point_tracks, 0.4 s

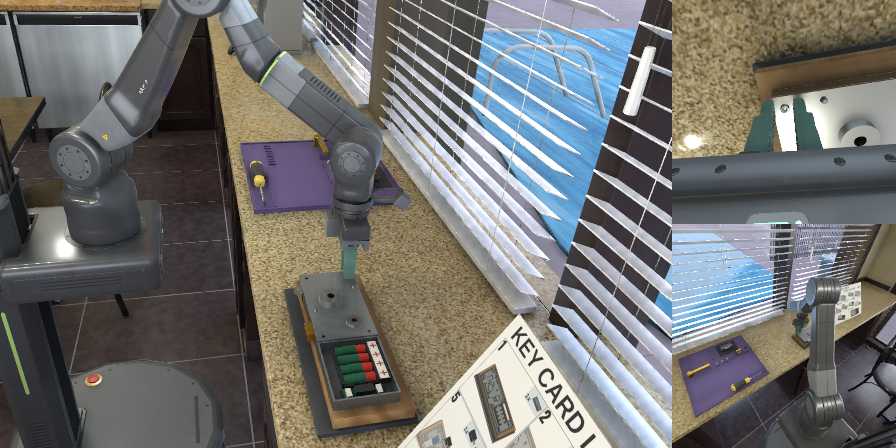R 21 81 1056, -5 86 51, 14 51 -85, 17. Base. Camera 1544, 5 -86 -51
0: (351.0, 210.1, 0.995)
1: (345.1, 261.2, 1.072)
2: (348.3, 272.9, 1.040)
base: (0.000, 0.000, 0.000)

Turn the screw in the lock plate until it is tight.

0: (350.7, 210.0, 0.995)
1: (338.4, 263.8, 1.063)
2: (354.5, 270.1, 1.048)
